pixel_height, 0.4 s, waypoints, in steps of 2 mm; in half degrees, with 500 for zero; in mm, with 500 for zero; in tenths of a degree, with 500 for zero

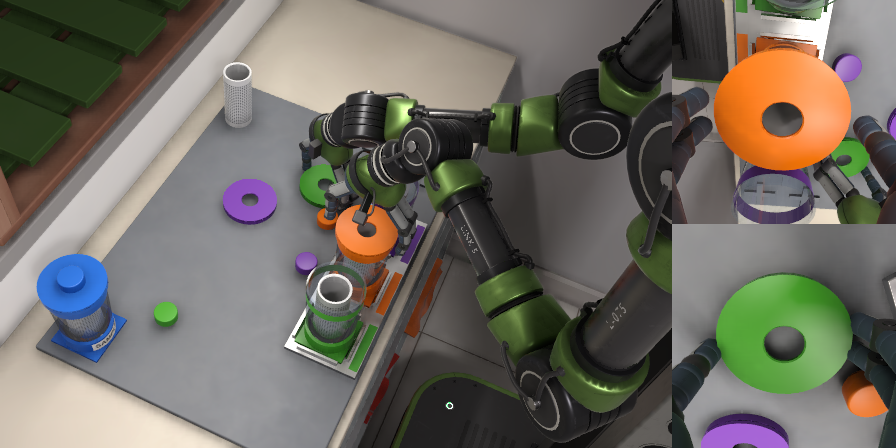R 75 1089 905, -1 100 0, 65 0 -76, 92, tips 0 -55 146, 12 54 147, -12 53 146. L 130 948 702, 1 100 0, -91 0 41, 107, tips 0 62 145, 12 -62 146, -12 -62 146. Base. Camera 1918, 7 80 60, 100 -9 0

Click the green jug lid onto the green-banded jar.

R325177421500500500484t500518500i500486500m500487500 L365223492500499500498t500500500i500501500m500501500 B500500500
